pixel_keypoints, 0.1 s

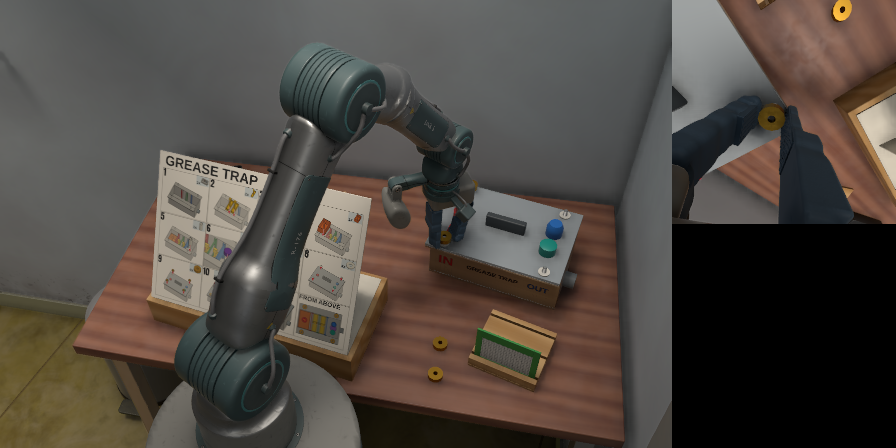R 201 29 1432, 5 69 72, -96 24 -15, 27. Base. Camera 1197, -6 -69 -72

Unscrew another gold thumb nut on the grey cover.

R606458496609514501597532492
